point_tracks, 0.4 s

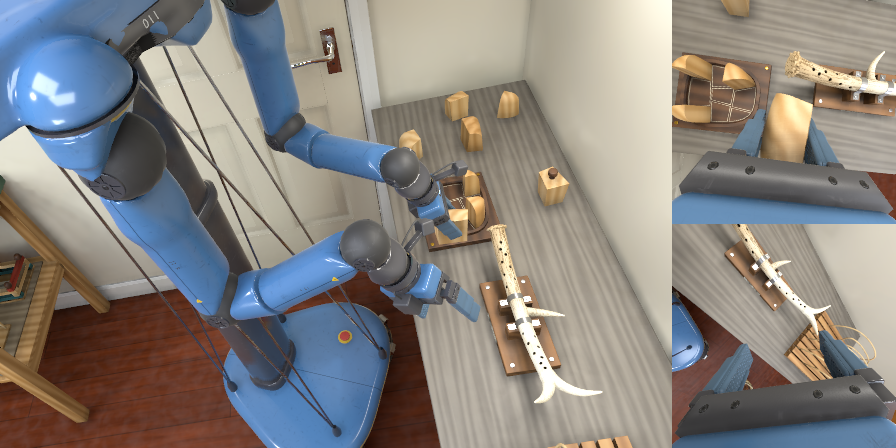R 188 146 943, 65 52 56, 68 -7 -73, 94. L 252 -4 1210, 58 47 67, 5 79 -61, 51. Base. Camera 1130, -17 -62 -77
0: (404.6, 276.2, 0.876)
1: (418.7, 307.4, 0.984)
2: (474.3, 310.4, 0.901)
10: (424.6, 193.6, 1.131)
11: (453.5, 234.4, 1.189)
12: (447.6, 208.7, 1.232)
base: (0.000, 0.000, 0.000)

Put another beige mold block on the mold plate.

0: (403.5, 276.2, 0.875)
1: (417.8, 307.4, 0.984)
2: (473.3, 310.4, 0.901)
10: (423.7, 193.4, 1.130)
11: (452.5, 233.0, 1.190)
12: (447.2, 209.6, 1.229)
base: (-0.006, 0.091, 0.094)
